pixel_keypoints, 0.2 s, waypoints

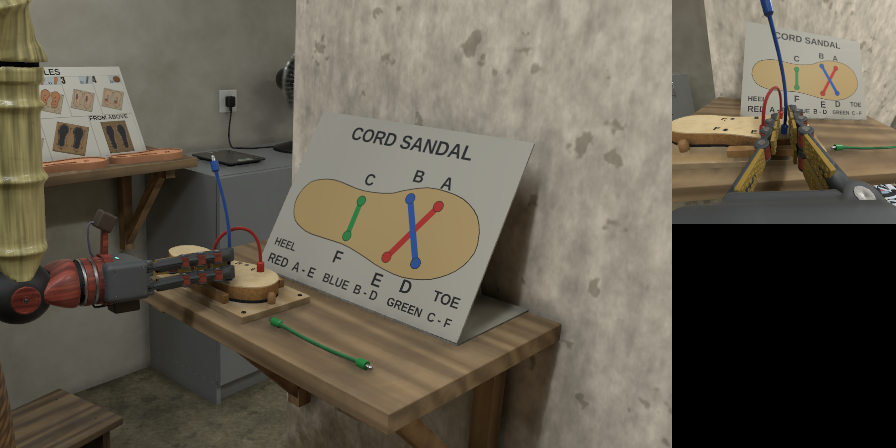R -176 58 1049, 81 -10 58, 59 9 -80, 14. Camera 407, 4 -96 -26

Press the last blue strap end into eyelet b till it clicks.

R294560486368542488378547487
